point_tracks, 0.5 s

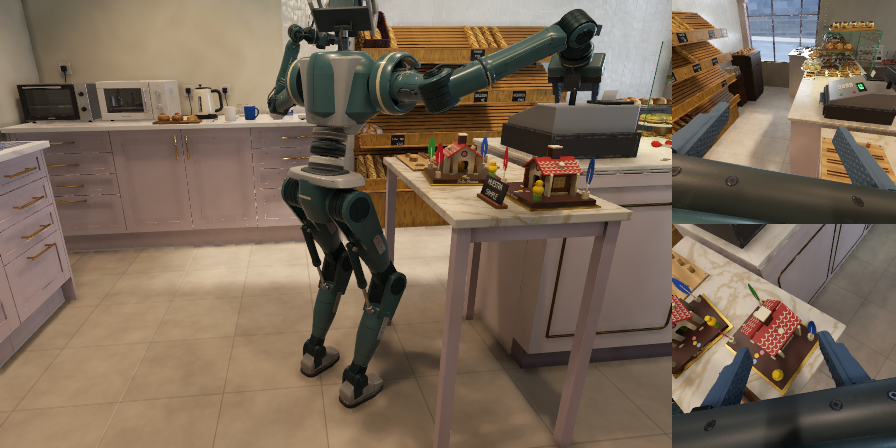R 599 -317 1065, 43 47 77, 81 19 -56, 70. L 30 -787 1828, 94 -1 35, 30 53 -79, 110. Base. Camera 1226, -1 -94 -34
0: (575.1, 59.5, 0.972)
1: (555.0, 95.8, 1.090)
2: (595.5, 96.6, 1.039)
10: (315.5, 35.4, 1.786)
11: (347.0, 42.6, 1.777)
12: (337.5, 36.7, 1.879)
base: (0.000, 0.000, 0.000)

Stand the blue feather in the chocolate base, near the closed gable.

0: (571.6, 61.0, 0.972)
1: (553.4, 96.6, 1.090)
2: (593.6, 97.7, 1.037)
10: (315.5, 35.5, 1.786)
11: (347.1, 42.6, 1.777)
12: (337.5, 36.7, 1.880)
